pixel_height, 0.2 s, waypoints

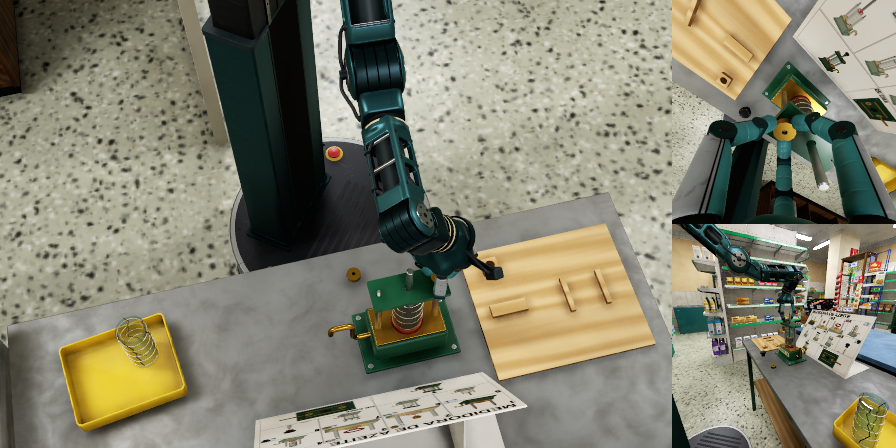R 120 1443 689, -1 100 0, -92 0 -40, 22, tips 0 -18 151, 17 10 151, -17 10 151. Base. Camera 1668, -3 88 48, 100 4 0

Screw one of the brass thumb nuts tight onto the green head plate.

R439275226500591500485t500505498i492495496m508495496 B500500500
